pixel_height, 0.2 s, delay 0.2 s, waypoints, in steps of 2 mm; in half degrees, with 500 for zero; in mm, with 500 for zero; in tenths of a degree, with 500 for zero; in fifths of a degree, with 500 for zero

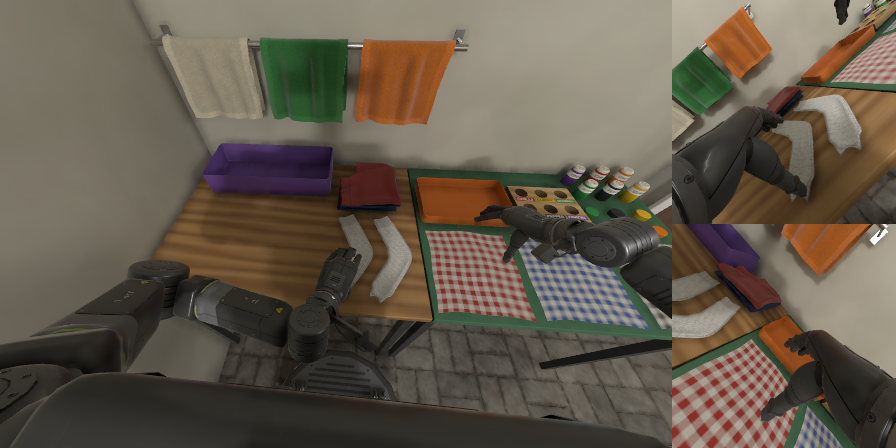R 400 497 337, -5 98 17, -29 -18 94, 96, tips 15 -12 123, 21 106 124, 4 106 126, -13 107 122, -28 105 102. L 31 556 255, 16 90 40, -34 43 -84, 96, tips 15 12 123, 21 -106 124, 4 -106 125, -13 -107 121, -28 -105 102. Base. Head 5 52. Camera 1419, 0 79 61, 100 1 0

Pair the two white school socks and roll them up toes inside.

R491236461500500500500t499500500i500500500m500500500r500500500l499500500 L347276431500500500500t500500500i500500501m500500500r500500500l500500500 E500500
